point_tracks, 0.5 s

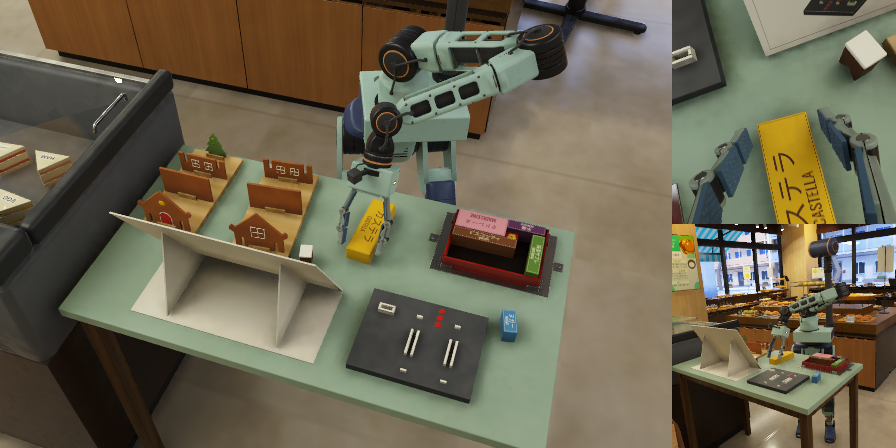R 57 38 1514, -17 92 35, -92 -28 28, 77. Base. Camera 1180, -1 -68 -73
0: (370.3, 189.7, 1.472)
1: (380.4, 245.9, 1.500)
2: (340.2, 233.6, 1.528)
base: (0.000, 0.000, 0.000)

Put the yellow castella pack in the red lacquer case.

0: (370.4, 189.7, 1.472)
1: (374.0, 243.9, 1.504)
2: (346.7, 235.5, 1.523)
